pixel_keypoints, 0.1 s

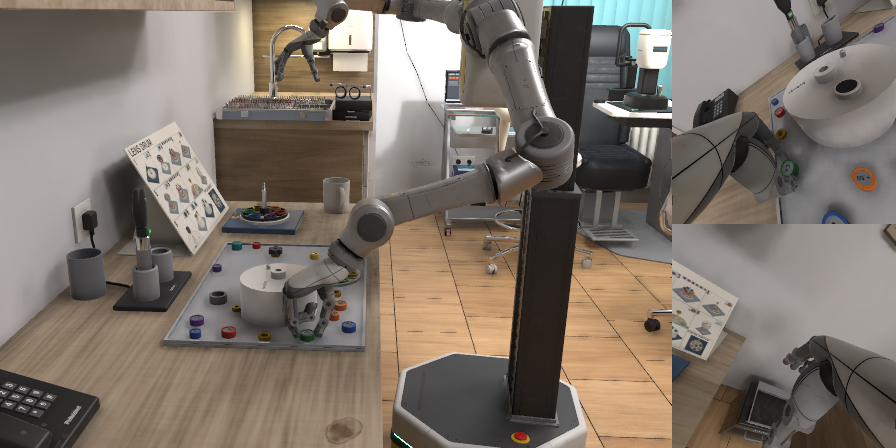R -119 -456 2109, -1 95 30, -96 -9 25, 104, tips 9 -10 133, 25 112 135, 7 113 135, -11 113 131. L -52 191 1225, -1 95 30, 99 -2 11, 11, tips 15 -31 134, 17 -70 135, 6 -47 79, -11 -43 70. Base. Camera 574, 1 -95 -30

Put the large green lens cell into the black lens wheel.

R461221500 L470562500476655499465655500t501484496i502514496m501500497r500500497 B500500500
